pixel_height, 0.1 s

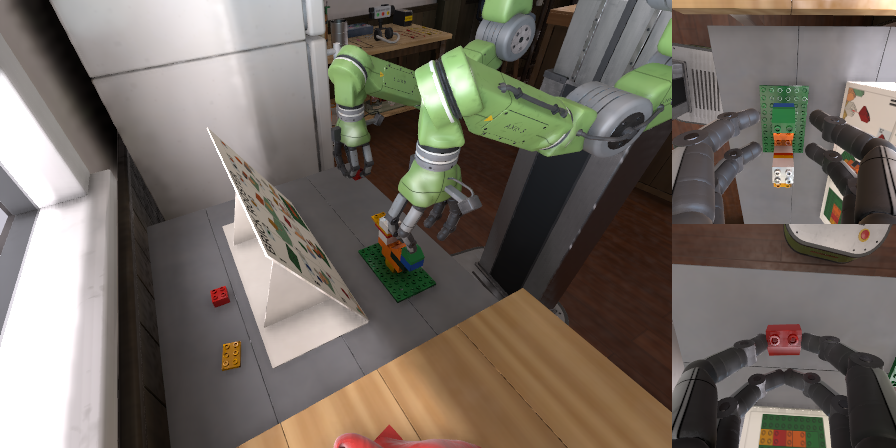R 18 470 737, -1 100 1, 53 1 -85, 25, tips 19 -20 146, 18 21 146, -18 5 141, -18 -5 141. L 129 404 423, -1 100 3, -90 0 -44, 46, tips 19 31 147, 18 -31 147, -18 -30 146, -18 30 147. Base. Camera 559, -3 66 75, 100 5 0

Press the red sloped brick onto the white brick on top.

R359175111500460500485t500520492i500472488m500488494r500510495 L444259148498500499501t500501500i500500500m500500500r500500500 B500500500
